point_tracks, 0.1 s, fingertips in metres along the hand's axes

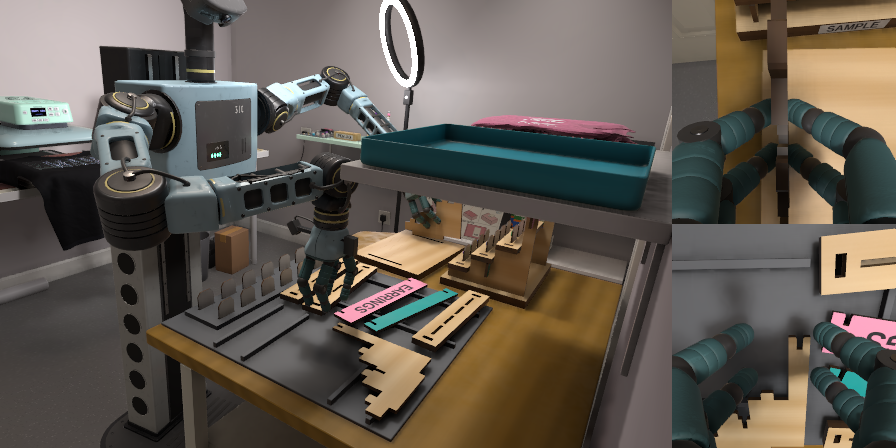R -16 129 839, -5 95 31, 56 -23 79, 39, tips 18 -28 131, 19 28 131, -19 28 131, -19 -28 131. L 275 -8 1324, 42 91 -8, -64 23 -73, 0, tips 19 6 130, 19 -8 131, -19 -7 131, -19 8 130. Base. Camera 470, 5 -95 -31
0: (329.3, 231.6, 0.802)
1: (316.1, 300.8, 0.815)
2: (335.3, 289.2, 0.862)
3 thumb: (0.018, -0.028, 0.131)
4 index: (0.019, 0.028, 0.131)
5 middle: (-0.019, 0.028, 0.131)
6 ring: (-0.019, -0.028, 0.131)
10: (414.2, 182.0, 1.333)
11: (430.6, 221.1, 1.316)
12: (434.1, 219.5, 1.331)
13 thumb: (0.019, 0.006, 0.130)
14 index: (0.019, -0.008, 0.131)
15 middle: (-0.019, -0.007, 0.131)
16 ring: (-0.019, 0.008, 0.130)
base: (0.000, 0.000, 0.000)

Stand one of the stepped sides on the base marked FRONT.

0: (329.2, 231.6, 0.801)
1: (316.0, 300.9, 0.815)
2: (335.3, 289.2, 0.862)
10: (413.8, 183.9, 1.335)
11: (430.2, 222.9, 1.318)
12: (433.7, 221.2, 1.333)
13 thumb: (0.019, -0.023, 0.110)
14 index: (0.019, 0.034, 0.093)
15 middle: (-0.019, 0.035, 0.092)
16 ring: (-0.019, -0.033, 0.094)
